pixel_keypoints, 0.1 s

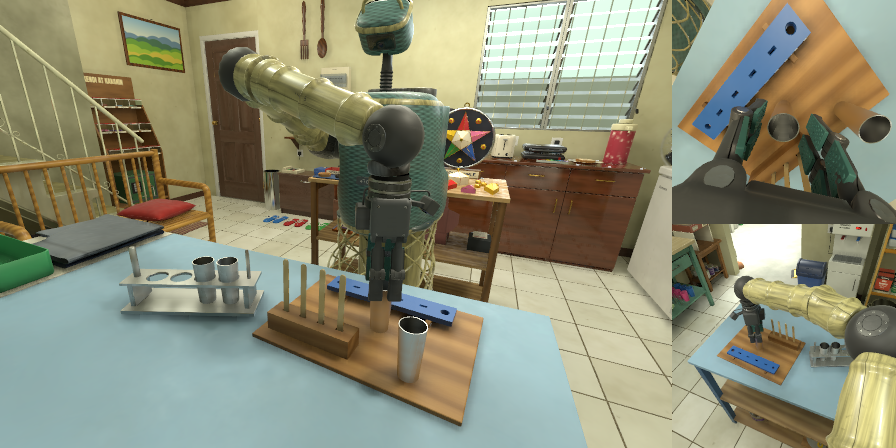R 78 94 536, -2 95 32, -2 32 -95, 54. Camera 363, 1 -95 -32

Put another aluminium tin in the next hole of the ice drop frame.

R550487505
